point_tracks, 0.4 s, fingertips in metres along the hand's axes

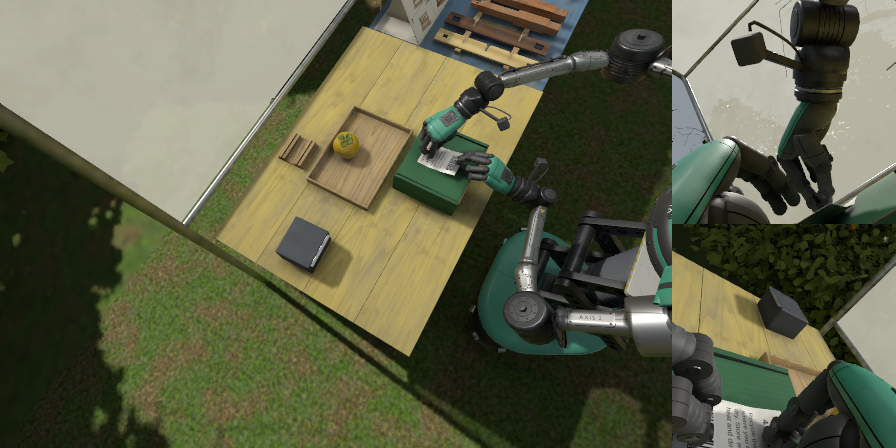R 271 -205 1011, -14 44 89, -86 39 -33, 0, tips 14 44 122, 24 48 125, 5 51 125, -10 42 58, -22 41 53. L 350 -167 975, -76 -21 61, 47 46 75, 13, tips 15 -33 125, 23 -61 125, 7 -61 126, -10 -40 66, -21 -39 60. Base. Camera 1809, -10 -33 -94
0: (447.1, 122.3, 0.905)
1: (432.3, 150.4, 1.014)
2: (426.9, 152.6, 1.008)
3 thumb: (0.014, 0.044, 0.122)
4 index: (0.024, 0.048, 0.125)
5 middle: (0.005, 0.051, 0.125)
6 ring: (-0.010, 0.042, 0.058)
7 little: (-0.022, 0.041, 0.053)
10: (507.8, 167.9, 0.902)
11: (462.9, 166.2, 0.988)
12: (460.5, 159.1, 0.963)
13 thumb: (0.015, -0.033, 0.125)
14 index: (0.023, -0.061, 0.125)
15 middle: (0.007, -0.061, 0.126)
16 ring: (-0.010, -0.040, 0.066)
17 little: (-0.021, -0.039, 0.060)
base: (0.000, 0.000, 0.000)

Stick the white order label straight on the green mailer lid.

0: (446.7, 123.0, 0.908)
1: (432.1, 150.9, 1.017)
2: (426.7, 153.2, 1.011)
3 thumb: (0.016, 0.053, 0.118)
4 index: (0.023, 0.045, 0.123)
5 middle: (0.005, 0.045, 0.123)
6 ring: (-0.010, 0.042, 0.057)
7 little: (-0.021, 0.041, 0.052)
10: (510.5, 169.0, 0.901)
11: (465.3, 167.2, 0.986)
12: (463.0, 160.1, 0.961)
14 index: (0.023, -0.060, 0.125)
16 ring: (-0.010, -0.040, 0.065)
